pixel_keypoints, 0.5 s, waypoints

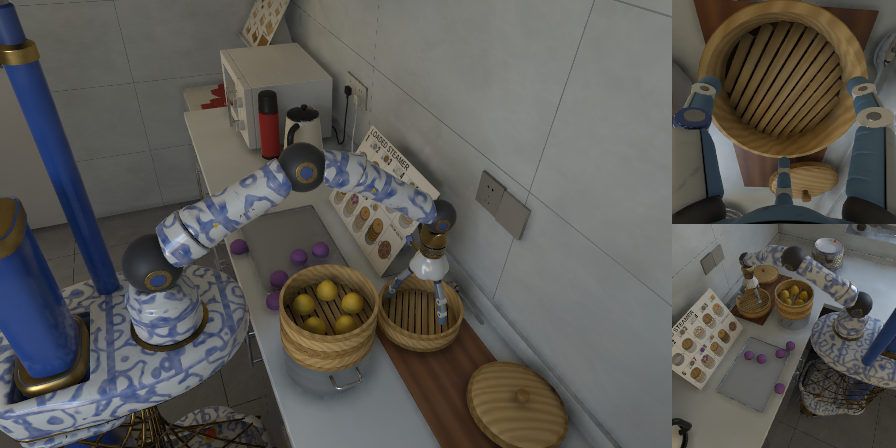R 218 180 1185, -3 79 62, 100 8 -6, 142, tips 0 -82 147, 71 41 147, -71 41 147. Base. Camera 968, 3 -78 -62

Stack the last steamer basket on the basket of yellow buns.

R589572522t500496497i504502497m496502497 B500500500
